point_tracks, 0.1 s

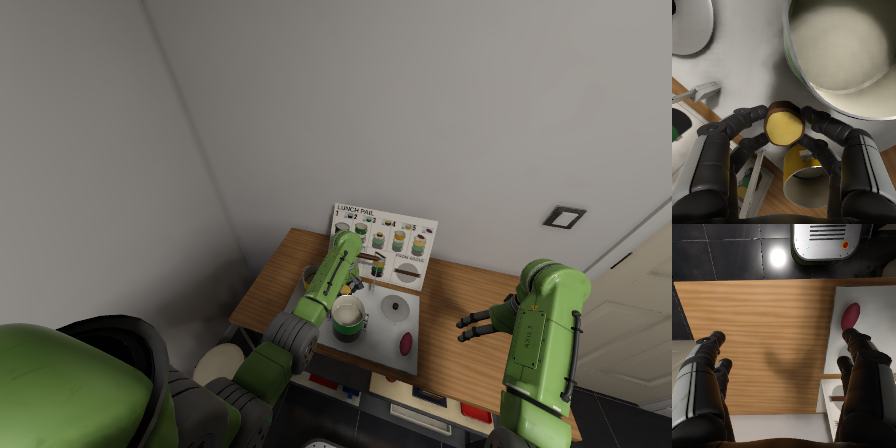R 407 302 585, 0 76 65, -96 -19 22, 126, tips 18 -74 147, 18 74 147, -18 74 147, -18 -74 147. L 34 248 847, 1 75 66, -85 35 -39, 34, tips 19 25 146, 18 -25 147, -18 -25 146, -18 25 147. Base. Camera 829, 0 -76 -65
0: (515.2, 316.3, 0.506)
1: (523.0, 347.4, 0.569)
2: (460.8, 330.3, 0.601)
3: (0.018, -0.074, 0.147)
4: (0.018, 0.074, 0.147)
5: (-0.018, 0.074, 0.147)
6: (-0.018, -0.074, 0.147)
10: (344.8, 269.1, 0.767)
11: (338.0, 292.0, 0.836)
12: (350.0, 285.3, 0.857)
13: (0.019, 0.025, 0.146)
14: (0.018, -0.025, 0.147)
15: (-0.018, -0.025, 0.146)
16: (-0.018, 0.025, 0.147)
base: (0.000, 0.000, 0.000)

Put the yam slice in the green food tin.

0: (515.2, 316.4, 0.506)
1: (523.0, 347.4, 0.568)
2: (460.7, 330.4, 0.600)
10: (341.7, 260.7, 0.729)
11: (336.6, 284.6, 0.800)
12: (345.6, 279.7, 0.815)
13: (0.019, 0.022, 0.145)
14: (0.018, -0.020, 0.145)
15: (-0.018, -0.020, 0.145)
16: (-0.018, 0.021, 0.145)
